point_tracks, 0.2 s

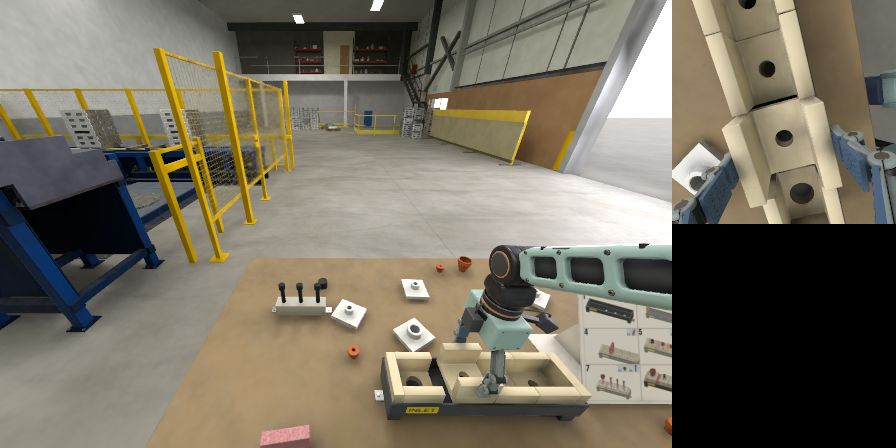R 304 316 505, -1 88 47, 0 47 -88, 95. Base. Camera 651, 0 -89 -46
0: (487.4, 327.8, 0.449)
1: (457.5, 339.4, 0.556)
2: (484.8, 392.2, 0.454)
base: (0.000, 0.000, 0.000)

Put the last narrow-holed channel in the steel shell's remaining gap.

0: (487.0, 328.9, 0.451)
1: (458.4, 342.6, 0.552)
2: (482.5, 389.5, 0.462)
